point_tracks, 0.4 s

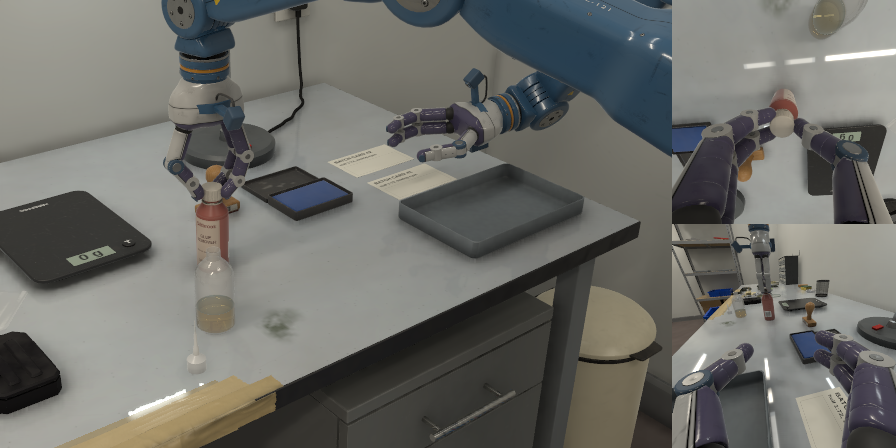R 111 -119 1434, -88 31 -34, -46 -42 78, 68, tips 0 -43 146, 12 42 146, -12 42 146. L -161 -48 1236, -2 89 46, -86 22 -47, 16, tips 0 17 145, 12 -17 146, -12 -15 146. Camera 1404, 2 -89 -46
0: (477.8, 120.3, 1.475)
1: (425.9, 153.8, 1.400)
2: (395.3, 132.5, 1.468)
3: (0.000, -0.043, 0.146)
4: (0.012, 0.042, 0.146)
5: (-0.012, 0.042, 0.146)
10: (205.0, 96.0, 1.181)
11: (195.9, 188.1, 1.228)
12: (221.7, 182.3, 1.245)
13: (0.000, 0.017, 0.145)
14: (0.012, -0.017, 0.146)
15: (-0.012, -0.015, 0.146)

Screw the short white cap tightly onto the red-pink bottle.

0: (477.9, 120.3, 1.475)
1: (426.0, 153.8, 1.399)
2: (395.2, 132.4, 1.468)
3: (0.000, -0.044, 0.145)
10: (205.8, 96.5, 1.181)
11: (193.5, 189.3, 1.225)
12: (225.7, 182.1, 1.246)
13: (0.000, 0.022, 0.145)
14: (0.012, -0.022, 0.147)
15: (-0.012, -0.020, 0.146)
